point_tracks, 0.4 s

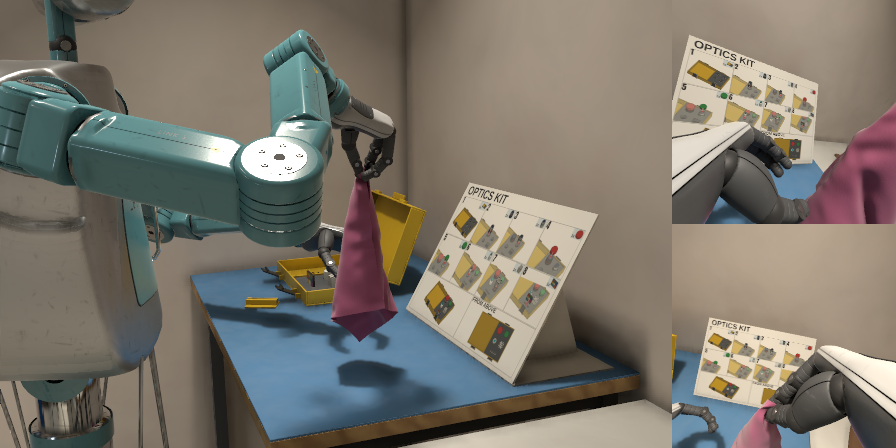R 47 -84 1114, -1 76 65, 100 -4 7, 0, tips 15 38 125, 21 49 125, 5 46 124. L 29 82 1281, 24 62 -75, -97 8 -25, 40, tips 15 -19 124, 21 -74 125, 4 -74 125. Base. Camera 480, -3 -98 -19
0: (368.3, 101.9, 1.035)
1: (358.6, 169.0, 1.113)
2: (371.4, 168.5, 1.114)
3: (0.015, 0.038, 0.125)
4: (0.021, 0.049, 0.125)
5: (0.005, 0.046, 0.124)
10: (335.0, 227.0, 1.371)
11: (335.2, 270.3, 1.274)
12: (367.3, 267.0, 1.289)
13: (0.015, -0.019, 0.124)
14: (0.021, -0.074, 0.125)
15: (0.004, -0.074, 0.125)
base: (0.000, 0.000, 0.000)

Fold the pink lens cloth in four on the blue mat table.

0: (368.3, 101.9, 1.035)
1: (358.6, 168.9, 1.113)
2: (371.4, 168.5, 1.114)
3: (0.018, 0.067, 0.112)
4: (0.019, 0.030, 0.116)
5: (0.005, 0.040, 0.120)
10: (335.0, 227.0, 1.371)
11: (335.1, 270.3, 1.274)
12: (367.4, 267.0, 1.289)
